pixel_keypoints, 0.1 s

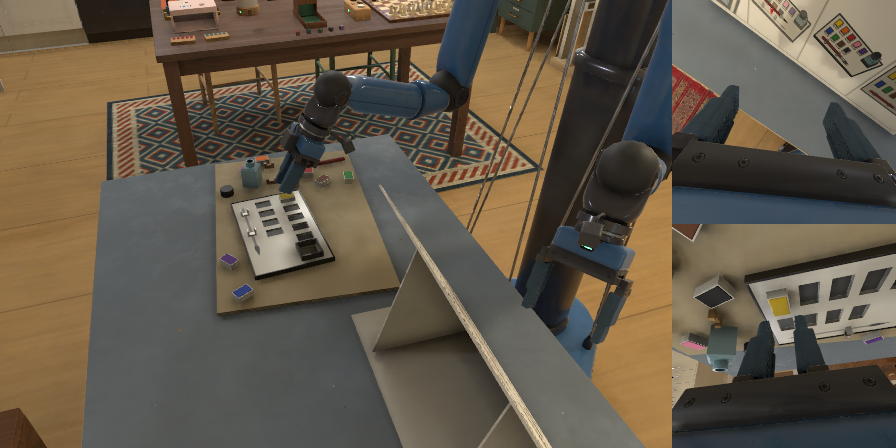R -110 -88 1128, -46 79 41, 33 58 -75, 25. L 328 133 759, -29 93 22, -67 -36 65, 94. Base. Camera 1505, -1 -79 -62

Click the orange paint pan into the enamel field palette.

R472360498445425498451441498 L758521500 B500500500
